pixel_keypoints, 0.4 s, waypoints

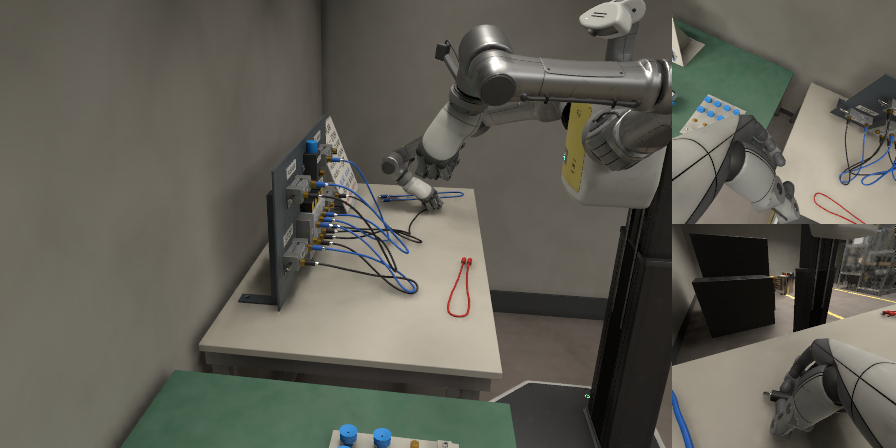R 365 -61 2185, 45 65 62, 59 30 -75, 0, tips 18 38 121, 20 62 122, 7 47 71, -11 45 63. L 193 -110 1070, 25 35 90, 67 -74 10, 12, tips 16 -31 122, 18 -71 124, 7 -47 80, -11 -43 71. Base. Camera 759, 0 -93 -37

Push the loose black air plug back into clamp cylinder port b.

R586434495596466494598467498t502522492i503479488m500502497r500501497 L598359501611397501598418500t500500500i500500500m500499500r500500500 B500500500
